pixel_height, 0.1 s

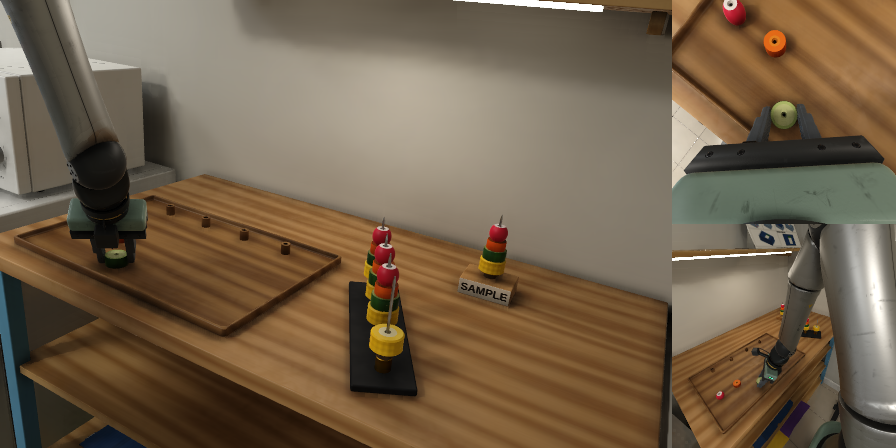R -338 429 888, -10 87 49, 98 0 20, 36. Base. Camera 454, 3 36 93, 100 -8 0

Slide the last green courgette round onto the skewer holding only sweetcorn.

R117242047500500500490 B500500500
